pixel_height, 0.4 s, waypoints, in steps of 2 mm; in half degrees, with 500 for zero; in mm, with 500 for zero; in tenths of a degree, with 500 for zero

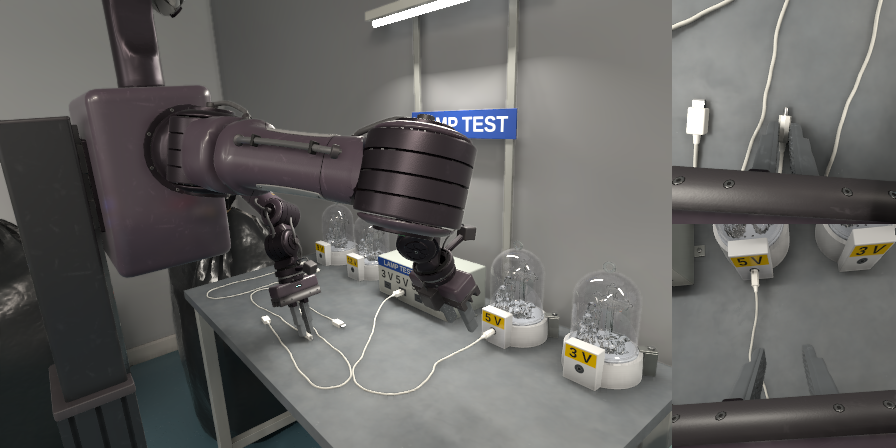R 201 397 734, 39 88 27, 57 -1 -82, 37. L -109 508 939, 20 94 -27, -80 0 -61, 11. Base. Camera 1329, -2 26 96, 100 7 0

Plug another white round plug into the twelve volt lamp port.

R460318466500500500500 L306302437499479499489 B500500500
